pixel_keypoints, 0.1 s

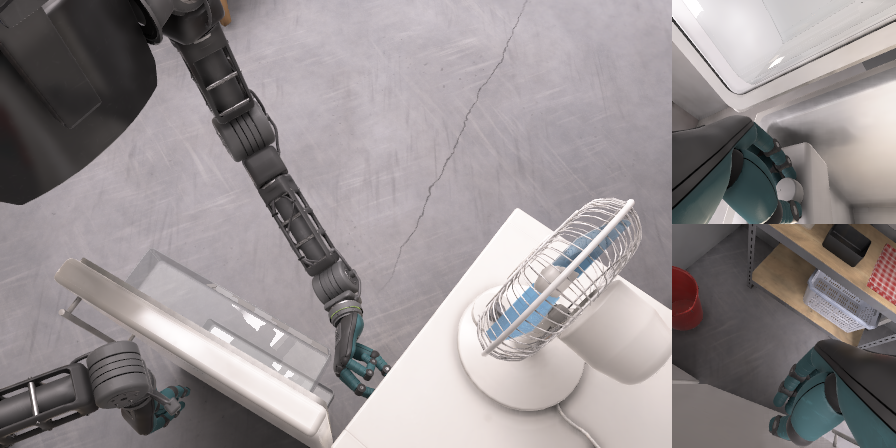R -271 304 987, 39 0 92, -52 82 22, 11, tips 15 34 125, 21 59 125, 4 60 125, -12 60 122. L 85 290 1006, 77 58 -27, 58 -46 67, 20, tips 15 -25 124, 24 -60 125, 5 -60 125, -10 -41 61. Camera 1810, -1 -41 -91

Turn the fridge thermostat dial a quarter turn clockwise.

R295791500348750501341767500t500501500i500500500m500499501r500500500 L496677500552734495544748505t502475492i497513495m500516493r500500498
